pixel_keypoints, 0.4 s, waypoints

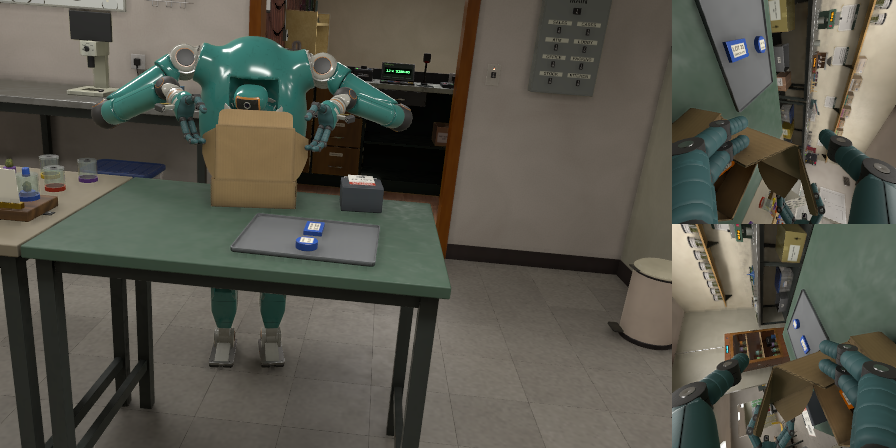R -373 -272 1647, 55 57 -61, -25 81 53, 77, tips 0 -48 146, 12 47 147, -12 47 147. L -72 -258 1685, -43 55 -71, -7 -81 -58, 77, tips 0 48 145, 12 -47 147, -12 -47 147. Base. Camera 1334, 7 -95 -32

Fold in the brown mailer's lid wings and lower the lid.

R357321505385327514372377509t500500500i500501500m500501500 L483333502455336507466386505t500500500i500499500m500499500 B500500500
